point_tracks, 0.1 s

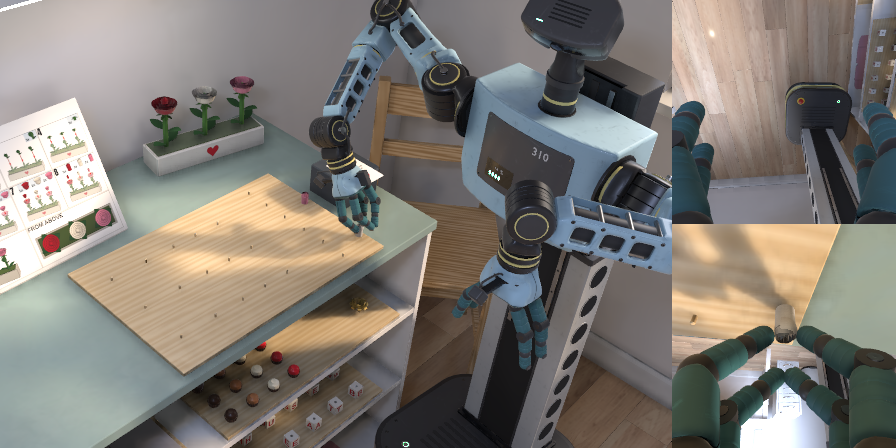R 64 -1 1923, 35 88 33, 54 -47 69, 15, tips 19 -15 131, 19 17 131, -19 7 131, -19 -7 131. L 244 158 1315, -8 79 61, -66 -50 57, 112, tips 19 66 131, 19 -66 131, -19 -66 131, -19 66 131. Base. Camera 2012, 8 -79 -61
0: (345.3, 173.5, 1.884)
1: (360.1, 226.5, 1.911)
2: (368.4, 218.9, 1.936)
3: (0.019, -0.015, 0.131)
4: (0.019, 0.017, 0.131)
5: (-0.019, 0.007, 0.131)
6: (-0.019, -0.007, 0.131)
10: (514.1, 267.7, 1.242)
11: (465.4, 304.4, 1.352)
12: (532.6, 354.4, 1.277)
13: (0.019, 0.066, 0.131)
14: (0.019, -0.066, 0.131)
15: (-0.019, -0.066, 0.131)
16: (-0.019, 0.066, 0.131)
base: (0.000, 0.000, 0.000)

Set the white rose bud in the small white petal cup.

0: (344.5, 163.2, 1.873)
1: (360.6, 215.5, 1.904)
2: (365.7, 211.2, 1.917)
3: (0.019, -0.013, 0.130)
4: (0.019, 0.014, 0.130)
5: (-0.019, 0.006, 0.130)
6: (-0.019, -0.005, 0.130)
10: (514.3, 267.7, 1.242)
11: (465.6, 304.4, 1.352)
12: (532.7, 354.3, 1.277)
